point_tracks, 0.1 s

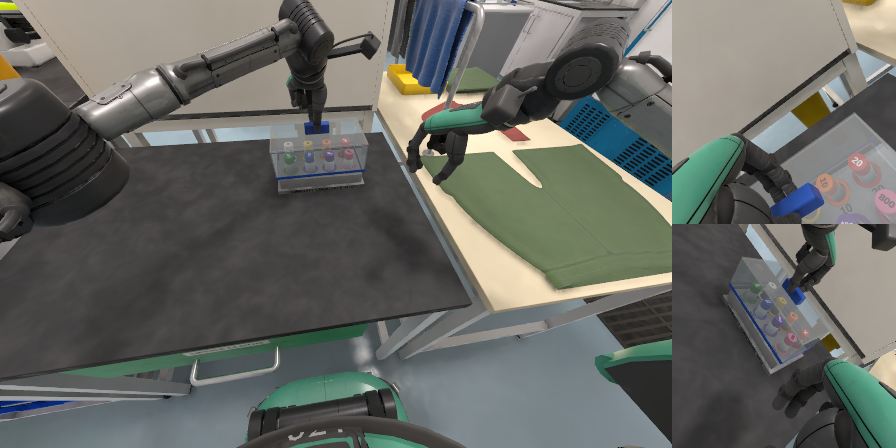R 172 -100 421, -2 63 78, -61 -62 49, 33, tips 15 23 124, 24 71 125, 6 71 125, -10 40 66, -21 40 59. L -46 -241 534, -1 59 80, 17 79 -58, 12, tips 14 -32 124, 22 -59 126, 6 -59 125, -10 -43 56, -22 -42 51. Base. Head -8 42. Camera 1248, 2 -62 -78
0: (453.7, 103.4, 0.328)
1: (438.1, 177.4, 0.408)
2: (415.3, 163.1, 0.434)
3: (0.015, 0.023, 0.124)
4: (0.024, 0.071, 0.125)
5: (0.006, 0.071, 0.125)
6: (-0.010, 0.040, 0.066)
7: (-0.021, 0.040, 0.059)
10: (311.9, 62.9, 0.437)
11: (316.4, 125.4, 0.525)
12: (314.8, 118.3, 0.543)
13: (0.014, -0.032, 0.124)
14: (0.022, -0.059, 0.126)
15: (0.006, -0.059, 0.125)
16: (-0.010, -0.043, 0.056)
17: (-0.022, -0.042, 0.051)
base: (0.000, 0.000, 0.000)
head: (-0.138, 0.733)

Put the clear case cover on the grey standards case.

0: (453.8, 103.3, 0.327)
1: (438.2, 177.4, 0.408)
2: (415.3, 163.0, 0.434)
10: (312.0, 63.7, 0.439)
11: (316.5, 124.6, 0.529)
12: (315.7, 120.1, 0.541)
13: (0.016, -0.062, 0.111)
14: (0.020, -0.041, 0.118)
15: (0.006, -0.048, 0.119)
16: (-0.011, -0.043, 0.056)
17: (-0.021, -0.041, 0.051)
